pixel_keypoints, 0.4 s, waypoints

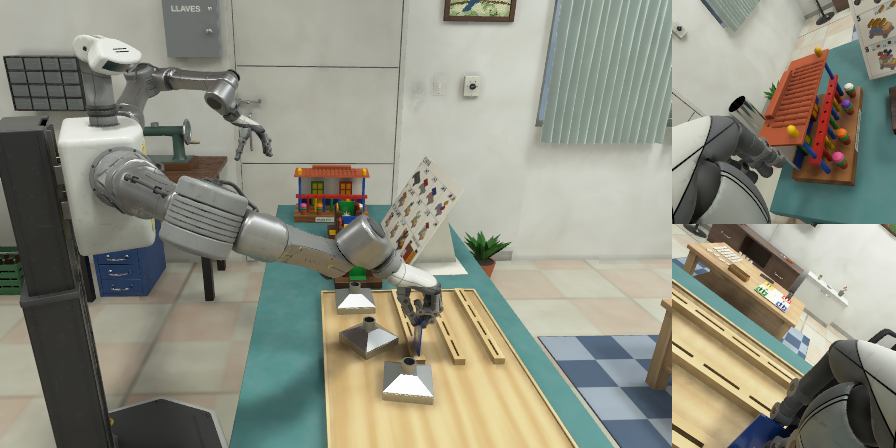R 176 201 1020, 9 93 36, 99 -10 1, 0, tips 17 42 135, 26 57 136, 7 58 135, -11 44 71. L -284 -239 1675, -2 93 36, -76 22 -62, 104, tips 9 10 133, 25 -112 135, 6 -113 135, -11 -113 131. Base. Camera 649, 1 -93 -36

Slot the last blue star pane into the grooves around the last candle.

R581547491t501517495i498491497m499492496r500500495 L416344500402400500432392500 B500500500
